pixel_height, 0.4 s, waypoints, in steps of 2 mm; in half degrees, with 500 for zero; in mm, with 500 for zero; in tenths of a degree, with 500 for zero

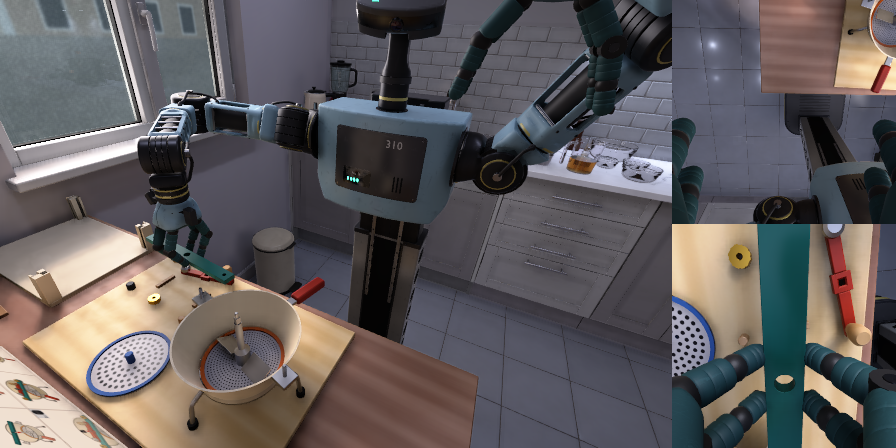R -304 415 555, -1 100 0, 52 0 85, 20, tips 19 -18 130, 19 18 131, -19 18 131, -19 -18 130. L 199 40 355, 0 100 0, -90 0 44, 112, tips 19 66 131, 19 -66 131, -19 -66 131, -19 66 131. Base. Camera 1422, 2 51 86, 100 -4 0

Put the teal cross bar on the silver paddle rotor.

R208266535500510499485t500516493i500474488m500474488r500525488 L525090691500500500500 B500500500
